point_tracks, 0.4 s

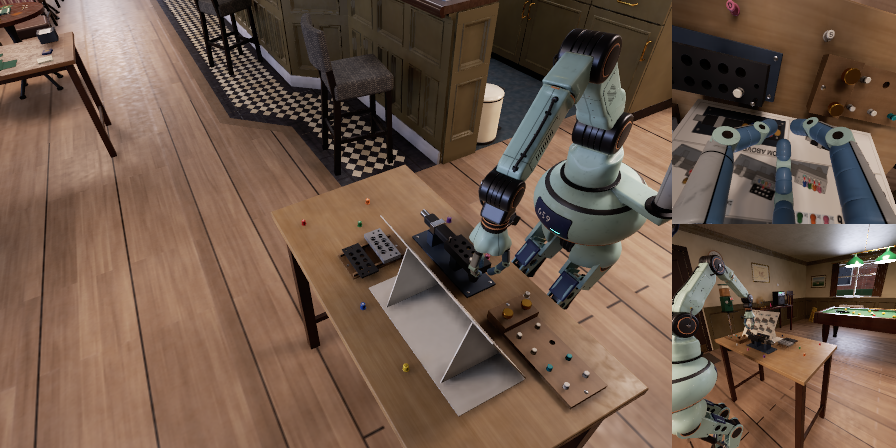R 375 113 1117, 7 74 67, 14 66 -74, 18, tips 0 -17 147, 15 8 147, -15 8 147. Base. Camera 1003, -8 -74 -67
0: (490.6, 233.6, 1.037)
1: (479.7, 262.1, 1.131)
2: (485.5, 273.2, 1.103)
3: (0.000, -0.017, 0.147)
4: (0.015, 0.008, 0.147)
5: (-0.015, 0.008, 0.147)
base: (0.000, 0.000, 0.000)

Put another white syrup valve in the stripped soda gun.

0: (508.5, 259.7, 0.999)
1: (497.9, 287.1, 1.093)
2: (499.8, 299.3, 1.065)
4: (0.014, 0.009, 0.146)
